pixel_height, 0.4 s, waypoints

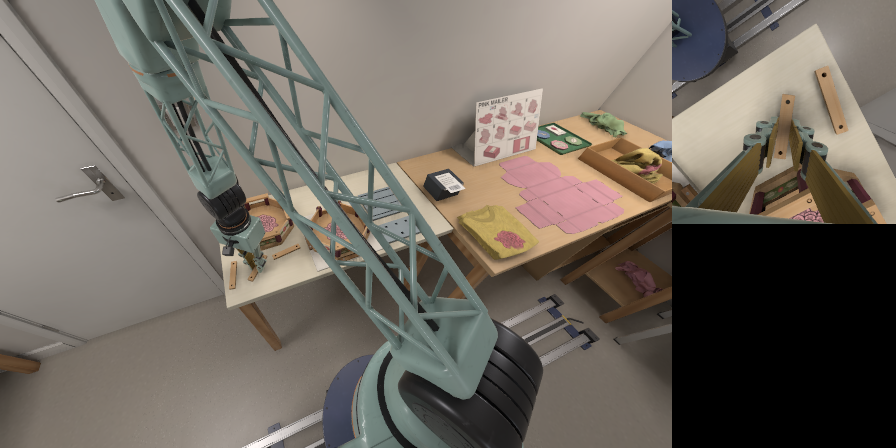R -285 781 445, 0 100 0, -95 0 31, 19. Camera 807, 0 78 63, 100 0 0

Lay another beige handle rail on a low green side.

R255263032500500500481
